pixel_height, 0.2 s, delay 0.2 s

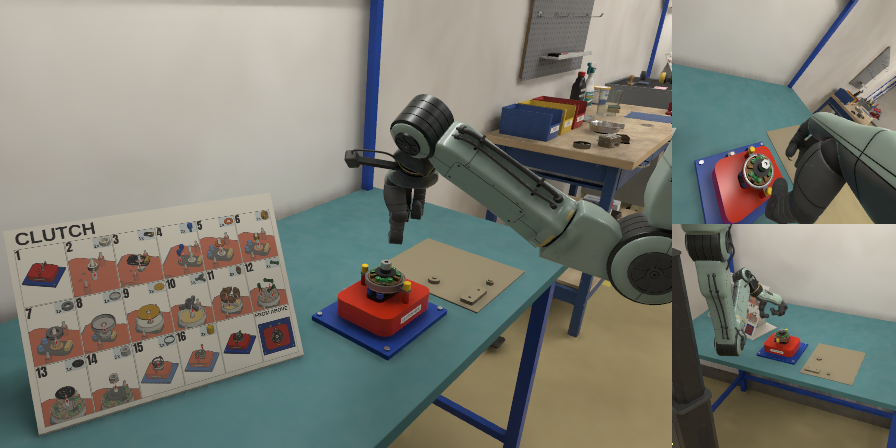R 117 379 851, -1 100 4, 10 -4 99, 23, tips 22 27 129, 22 86 130, 8 53 89, -13 48 79. Base. Camera 587, 1 39 92, 100 -3 0

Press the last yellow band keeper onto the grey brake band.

R399230219499495499501t500500501i500500500m500500500r500500500 B500500500
